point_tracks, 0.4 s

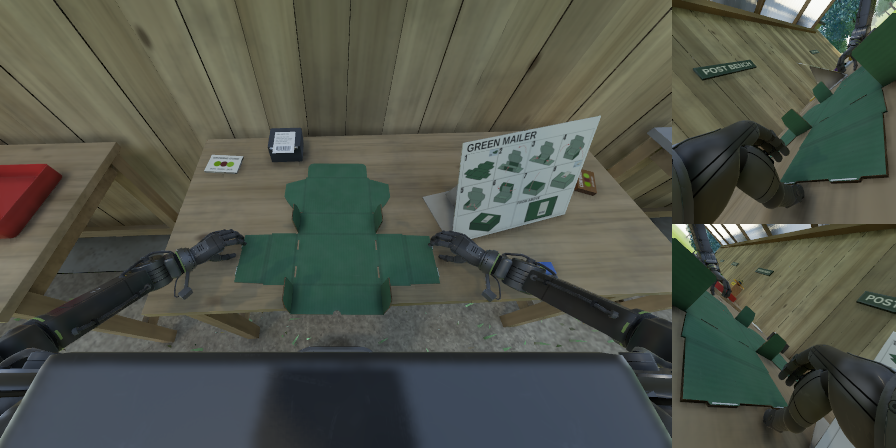R 295 77 690, -45 11 89, -62 -76 -22, 40, tips 12 14 104, 18 66 105, 3 66 105, -10 66 102, -23 68 92. L -289 73 693, 45 11 89, -62 75 22, 39, tips 12 -14 104, 18 -66 105, 3 -66 105, -10 -67 102, -23 -68 92. Base. Head 0 58. Camera 1473, 0 -53 -85
0: (476.7, 248.9, 0.584)
1: (441.7, 256.7, 0.697)
2: (431.0, 241.8, 0.684)
3: (0.012, 0.014, 0.104)
4: (0.018, 0.066, 0.105)
5: (0.003, 0.066, 0.105)
6: (-0.010, 0.066, 0.102)
7: (-0.023, 0.068, 0.092)
10: (196.5, 247.1, 0.587)
11: (230.9, 255.3, 0.699)
12: (241.7, 240.7, 0.686)
13: (0.012, -0.014, 0.104)
14: (0.018, -0.066, 0.105)
15: (0.003, -0.066, 0.105)
16: (-0.010, -0.067, 0.102)
17: (-0.023, -0.068, 0.092)
base: (0.000, 0.000, 0.000)
head: (0.000, 1.011)

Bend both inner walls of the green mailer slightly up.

0: (469.7, 250.0, 0.584)
1: (435.9, 257.8, 0.697)
2: (424.9, 242.6, 0.684)
3: (0.013, 0.012, 0.104)
7: (-0.023, 0.069, 0.092)
10: (202.3, 248.5, 0.586)
11: (235.7, 256.7, 0.699)
12: (246.8, 241.7, 0.686)
13: (0.013, -0.013, 0.105)
17: (-0.023, -0.069, 0.092)
head: (-0.002, 1.010)
